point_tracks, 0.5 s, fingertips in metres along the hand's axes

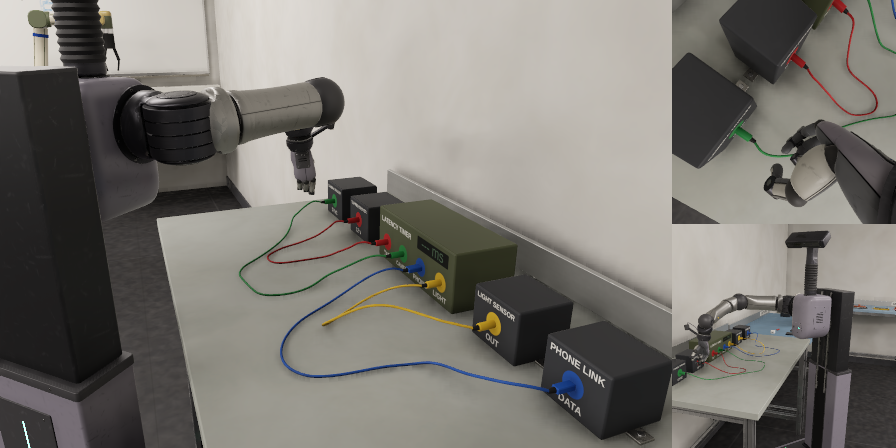R -69 -102 1401, -1 42 91, 14 90 -42, 9, tips 14 24 90, 15 55 92, 6 36 62, -8 34 55. Base. Camera 1292, -1 -94 -33
0: (306.7, 158.9, 1.292)
1: (307.6, 178.7, 1.407)
2: (309.0, 188.5, 1.395)
3 thumb: (0.014, 0.024, 0.090)
4 index: (0.015, 0.055, 0.092)
5 middle: (0.006, 0.036, 0.062)
6 ring: (-0.008, 0.034, 0.055)
base: (0.000, 0.000, 0.000)

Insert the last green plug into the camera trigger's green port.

0: (265.7, 128.2, 1.236)
1: (269.6, 148.3, 1.355)
2: (271.5, 164.9, 1.335)
3 thumb: (0.012, 0.011, 0.090)
4 index: (0.013, 0.068, 0.092)
6 ring: (-0.009, 0.034, 0.056)
